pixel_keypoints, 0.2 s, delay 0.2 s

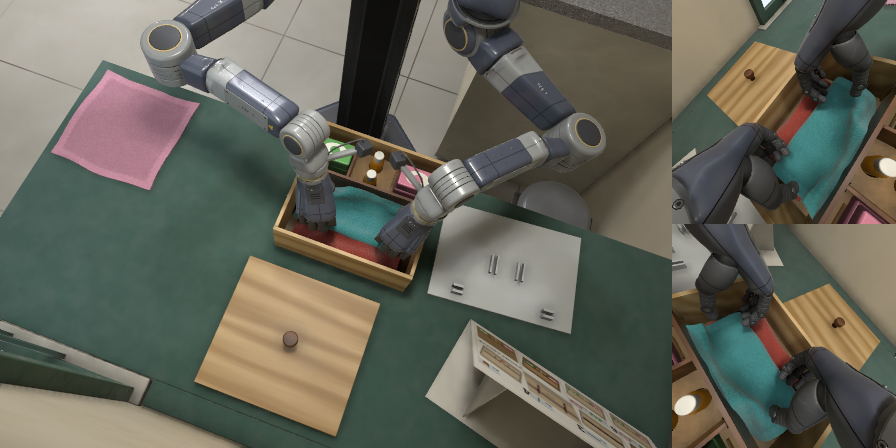R -18 -41 1127, 6 1 100, 8 100 -2, 37, tips 14 21 124, 21 73 125, 4 73 125, -13 74 122, -27 75 109. L 124 8 1117, 6 1 100, 68 -73 -4, 37, tips 14 -21 124, 21 -73 125, 4 -73 125, -13 -73 122, -28 -75 110. Base. Camera 1130, 7 -36 -93

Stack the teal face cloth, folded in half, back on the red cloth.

R481456502483454505484498495t500500500i500500500m500500500r500500500l500501500 L559495501562495504542528494t500500500i500499500m500500500r500500500l500500500 B500500500
